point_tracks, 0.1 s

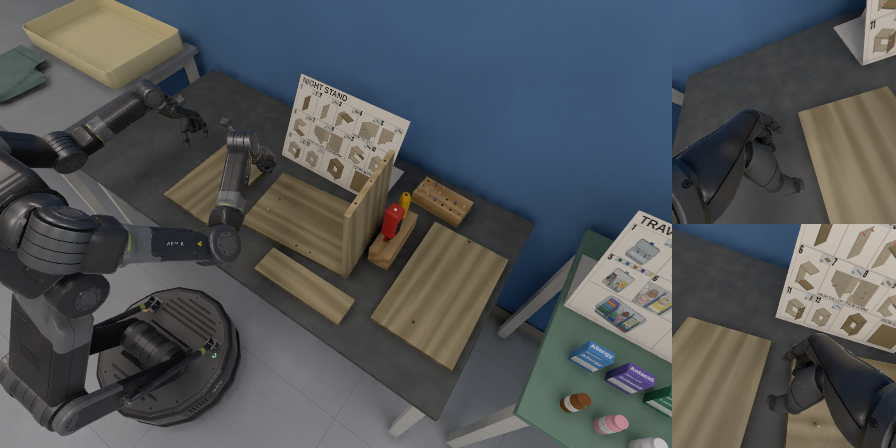R -270 -181 1276, -38 49 78, 68 -42 60, 40, tips 16 9 125, 15 86 128, 6 43 74, -10 40 65, -21 39 59. L -498 -305 1375, 13 81 57, -41 57 -71, 54, tips 15 1 124, 15 -94 125, 6 -44 74, -10 -40 66, -22 -39 60. Base. Camera 1050, 0 -56 -83
0: (262.2, 145.3, 1.182)
1: (246.3, 171.8, 1.258)
2: (260.9, 165.7, 1.294)
3: (0.016, 0.009, 0.125)
4: (0.015, 0.086, 0.128)
5: (0.006, 0.043, 0.074)
6: (-0.010, 0.040, 0.065)
7: (-0.021, 0.039, 0.059)
10: (184.3, 104.9, 1.306)
11: (189.0, 142.3, 1.348)
12: (202.9, 133.7, 1.401)
13: (0.015, 0.001, 0.124)
14: (0.015, -0.094, 0.125)
15: (0.006, -0.044, 0.074)
16: (-0.010, -0.040, 0.066)
17: (-0.022, -0.039, 0.060)
base: (0.000, 0.000, 0.000)

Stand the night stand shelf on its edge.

0: (264.1, 144.9, 1.218)
1: (246.1, 170.4, 1.291)
2: (264.0, 164.0, 1.334)
3: (0.016, -0.001, 0.124)
4: (0.015, 0.098, 0.126)
5: (0.006, 0.044, 0.075)
6: (-0.010, 0.040, 0.067)
7: (-0.021, 0.039, 0.060)
10: (194.3, 106.9, 1.324)
11: (200.1, 143.7, 1.364)
12: (212.9, 135.2, 1.418)
13: (0.015, 0.000, 0.124)
17: (-0.021, -0.039, 0.060)
